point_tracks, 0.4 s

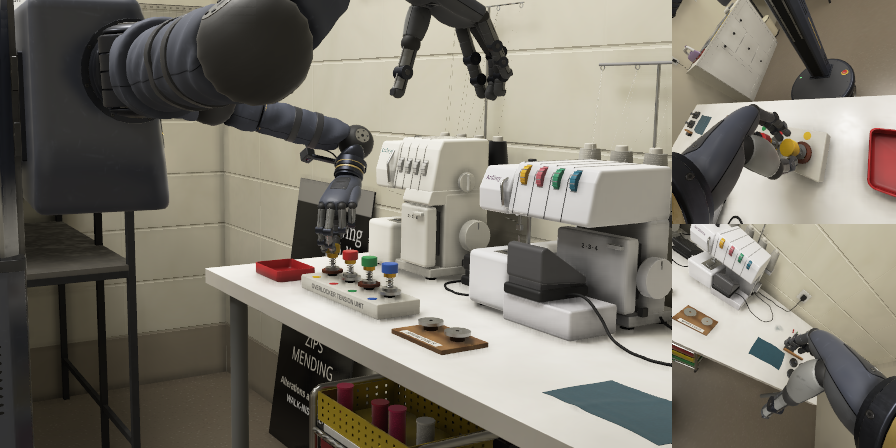R 124 -158 1026, -1 99 15, 91 -6 42, 96, tips 15 -12 123, 21 106 124, 4 106 125, -13 107 122, -28 104 102. L -7 39 1753, 1 99 14, 34 -13 93, 33, tips 15 -23 125, 23 -70 125, 6 -70 125, -10 -40 66, -21 -39 60. Base. Camera 1134, 1 -99 -15
0: (444.5, -19.6, 1.008)
1: (398.0, 86.6, 1.002)
2: (483.8, 87.3, 1.050)
3: (0.015, -0.012, 0.123)
4: (0.021, 0.106, 0.124)
5: (0.004, 0.106, 0.125)
6: (-0.013, 0.107, 0.122)
7: (-0.028, 0.104, 0.102)
10: (331.0, 182.3, 1.736)
11: (335.9, 240.6, 1.777)
12: (326.8, 244.7, 1.728)
13: (0.015, -0.023, 0.125)
14: (0.023, -0.070, 0.125)
15: (0.006, -0.070, 0.125)
16: (-0.010, -0.040, 0.066)
17: (-0.021, -0.039, 0.060)
base: (0.000, 0.000, 0.000)

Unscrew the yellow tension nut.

0: (444.3, -19.9, 1.008)
1: (397.8, 86.3, 1.001)
2: (483.6, 87.1, 1.050)
10: (331.4, 182.5, 1.735)
11: (342.9, 241.7, 1.765)
12: (319.3, 243.7, 1.742)
16: (-0.010, -0.041, 0.066)
